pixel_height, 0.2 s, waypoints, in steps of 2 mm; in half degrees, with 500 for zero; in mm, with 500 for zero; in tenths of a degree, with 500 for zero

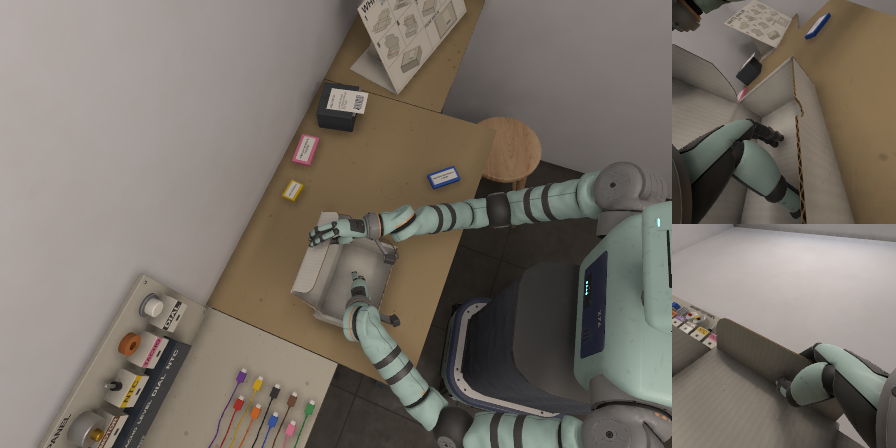R -113 952 332, -85 47 -23, -49 -87 7, 0, tips 16 47 98, 21 58 108, 4 56 108. L -17 1143 248, 1 100 1, 16 1 -99, 81, tips 12 10 103, 17 -89 104, 3 -90 105. Base. Camera 1977, -7 93 37, 100 8 0

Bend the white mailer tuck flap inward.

R319244513500499498500t500499500i497499500m500500500 L361296412496501498500t500500500i501501500m504505502 B500500500
